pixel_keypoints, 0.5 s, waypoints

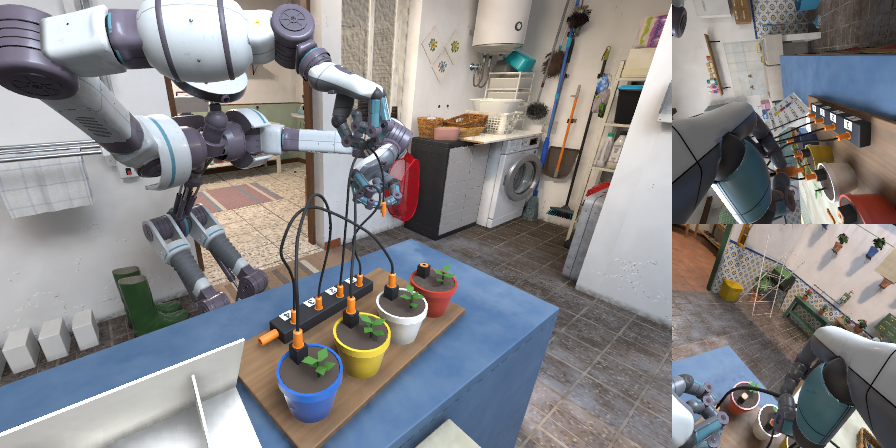R 58 -146 642, 15 94 29, 84 4 -54, 0, tips 24 48 134, 28 65 136, 9 55 79. L 109 -40 737, 30 76 -57, 93 -11 35, 0, tips 24 -44 133, 27 -69 135, 9 -55 79. Base. Camera 455, 0 -92 -39

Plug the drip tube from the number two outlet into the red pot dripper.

R558316459559416465570414469t504523485i505479485m500500500 L557442437584500427576501426t503480489i504518489m500500500 B500500500
